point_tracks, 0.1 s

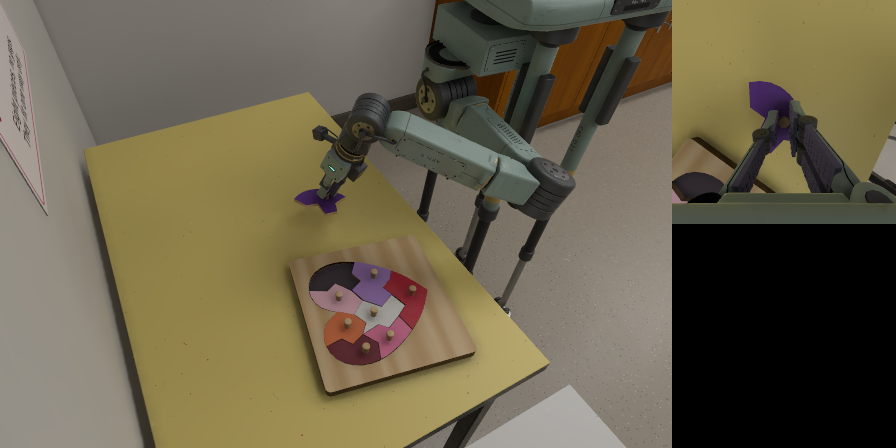R -22 -79 1046, -33 46 83, 61 -57 55, 12. Base. Camera 794, 2 -69 -73
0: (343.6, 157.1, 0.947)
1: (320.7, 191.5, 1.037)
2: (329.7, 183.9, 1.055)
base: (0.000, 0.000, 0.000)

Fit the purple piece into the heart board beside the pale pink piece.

0: (349.2, 172.3, 0.913)
1: (325.9, 208.0, 1.001)
2: (330.2, 202.3, 1.014)
